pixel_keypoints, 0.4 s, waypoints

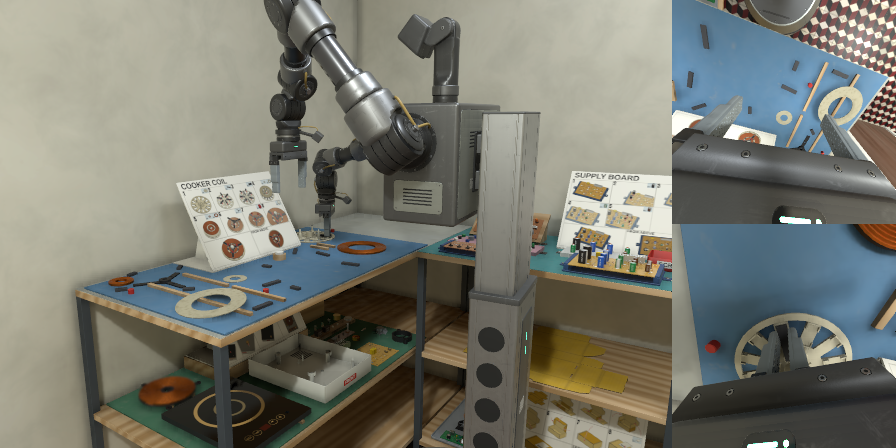R -34 34 2071, 1 98 20, -14 20 -97, 13. L -126 -104 1448, 1 98 20, -51 18 -84, 110. Base. Camera 1312, -1 -98 -20

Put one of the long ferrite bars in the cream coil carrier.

R490466500491510504490514497 L452375500
